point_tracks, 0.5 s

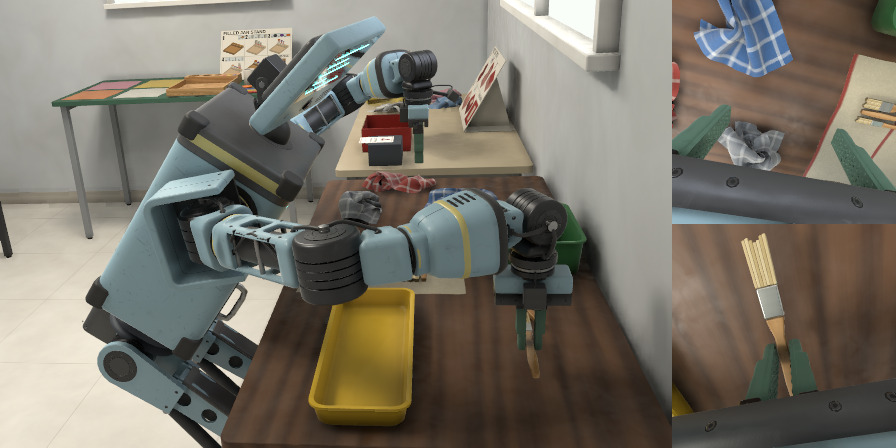R 303 182 1113, 6 93 36, 99 -1 -15, 13. L 205 -178 1750, 6 93 35, -12 36 -93, 110. Base. Camera 645, -6 -93 -35
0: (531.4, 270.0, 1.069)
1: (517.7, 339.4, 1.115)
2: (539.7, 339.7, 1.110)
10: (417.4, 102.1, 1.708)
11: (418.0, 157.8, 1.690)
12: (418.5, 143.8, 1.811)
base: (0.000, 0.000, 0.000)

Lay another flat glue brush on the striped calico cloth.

0: (496.4, 234.2, 1.160)
1: (486.5, 299.9, 1.205)
2: (503.7, 299.9, 1.201)
